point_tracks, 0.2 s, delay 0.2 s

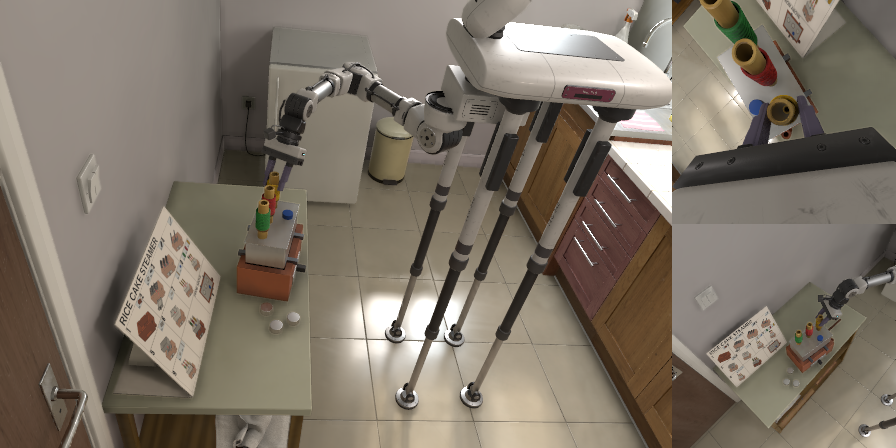R -175 -113 1455, -32 93 17, -89 -36 27, 36. Base. Camera 1113, 12 -77 -62
0: (285.9, 142.2, 1.435)
1: (281.5, 186.4, 1.447)
2: (264.2, 179.7, 1.462)
base: (0.000, 0.000, 0.000)

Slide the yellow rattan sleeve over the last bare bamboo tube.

0: (285.9, 143.4, 1.437)
1: (283.8, 188.4, 1.448)
2: (262.0, 179.9, 1.467)
